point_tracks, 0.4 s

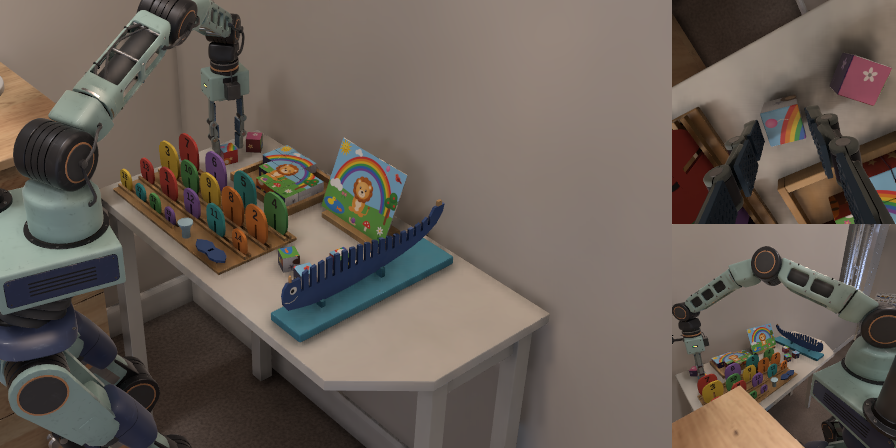R -251 -193 2559, -2 84 55, 88 -24 40, 44. Base. Camera 1312, 1 -83 -55
0: (224.6, 93.0, 2.494)
1: (213.6, 142.7, 2.547)
2: (239.1, 136.8, 2.572)
base: (0.000, 0.000, 0.000)

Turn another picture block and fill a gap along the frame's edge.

0: (224.6, 93.0, 2.494)
1: (217.4, 141.8, 2.550)
2: (235.4, 137.6, 2.568)
